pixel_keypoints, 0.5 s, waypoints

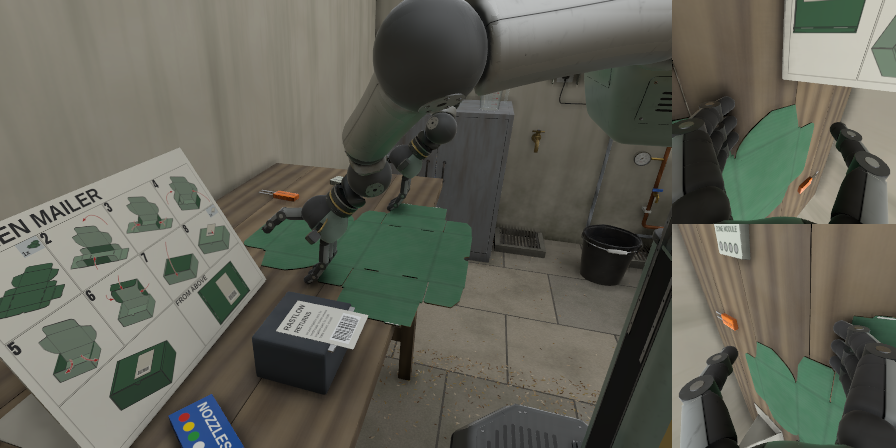R 116 -103 1156, -63 58 52, 70 71 5, 110, tips 0 -65 145, 23 63 146, 0 63 146, -23 64 146. L -88 52 835, -62 58 52, -71 -70 -6, 110, tips 0 65 145, 23 -63 147, 0 -63 147, -23 -63 146. Base. Camera 460, -1 -90 -43

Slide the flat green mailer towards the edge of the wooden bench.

R572393485526417488558461484t500503500i500498500m500498500r500497500 L497478492438499494482563493t500496500i500502500m500502500r500502500 B501500500
